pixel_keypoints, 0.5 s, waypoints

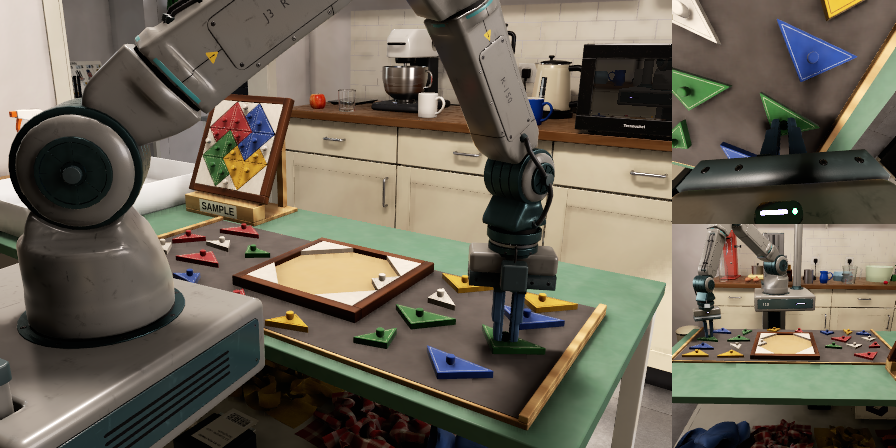R 236 149 838, 0 96 29, 99 5 -17, 10. Base. Camera 423, 0 -96 -29

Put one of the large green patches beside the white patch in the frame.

R665495508651617507666619508 B500500500
